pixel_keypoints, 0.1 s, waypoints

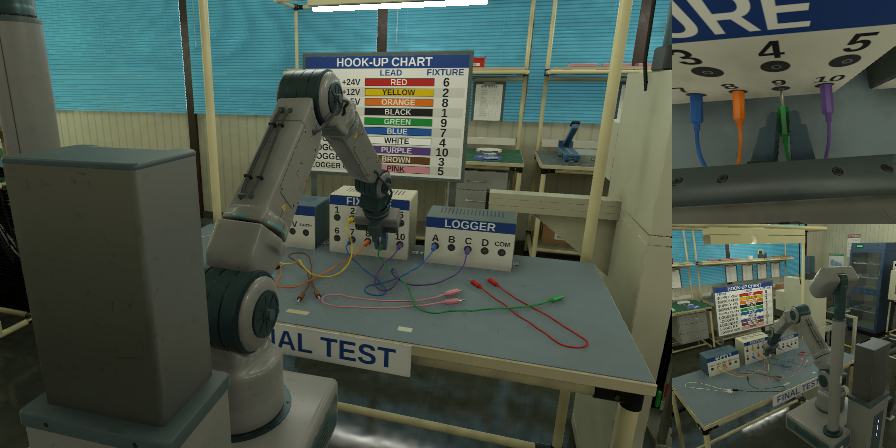R 121 55 1302, 15 70 70, 95 8 -29, 10. Base. Camera 466, 0 -96 -28

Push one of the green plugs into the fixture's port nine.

R541479509541526507548528510 B500500500
